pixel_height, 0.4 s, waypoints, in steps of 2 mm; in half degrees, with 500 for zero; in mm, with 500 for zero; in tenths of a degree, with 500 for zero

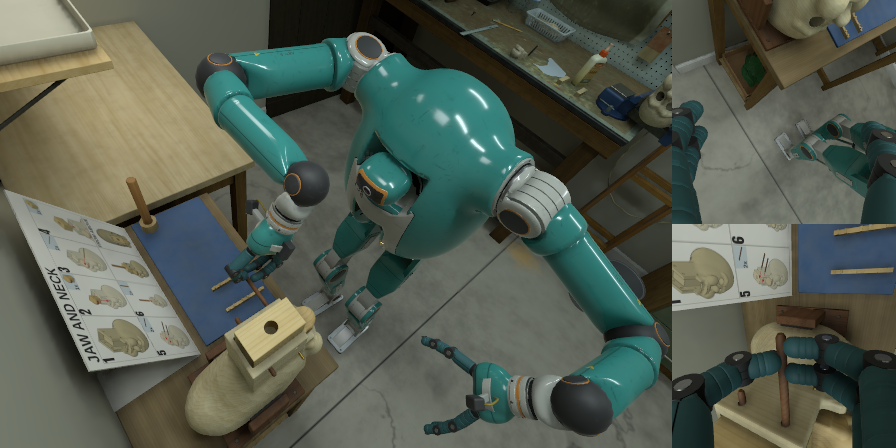R -50 620 295, -36 88 -29, 67 47 58, 1, tips 0 -11 130, 12 8 131, -12 8 131. L 311 654 129, -55 80 24, -8 -33 94, 126, tips 0 75 145, 12 -74 147, -12 -74 147. Base. Camera 1620, 16 80 57, 98 -20 0

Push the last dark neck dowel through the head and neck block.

R248281500500500500499t500508495i500494497m500493496 L431383483 B500500500
